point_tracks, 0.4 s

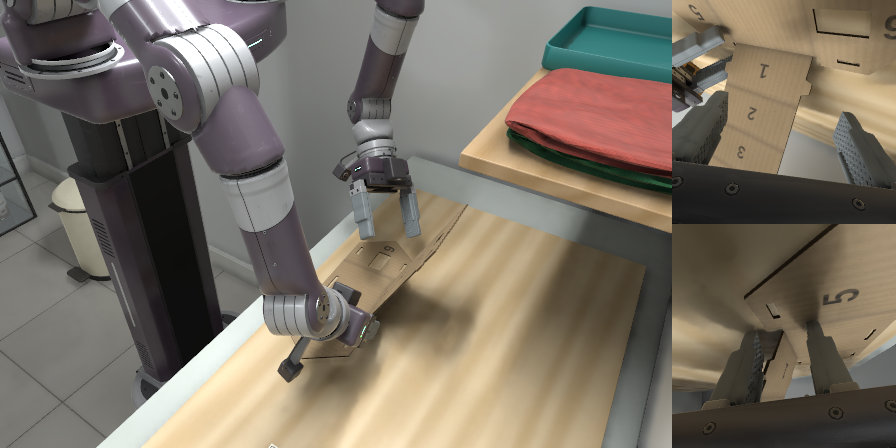R 34 154 806, 36 25 90, -84 -34 43, 40. L 92 11 873, 15 97 -18, 81 -1 59, 94. Base. Camera 646, 0 -79 -61
0: (328.3, 314.6, 0.698)
1: (373.6, 329.6, 0.793)
2: (340.8, 313.6, 0.819)
10: (377.8, 162.3, 0.895)
11: (413.8, 229.0, 0.907)
12: (363.5, 230.4, 0.840)
base: (0.000, 0.000, 0.000)

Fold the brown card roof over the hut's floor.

0: (327.2, 315.2, 0.703)
1: (372.2, 330.5, 0.798)
2: (339.6, 314.8, 0.823)
10: (417.1, 163.8, 0.919)
11: (442.6, 229.6, 0.865)
12: (383.7, 204.6, 0.833)
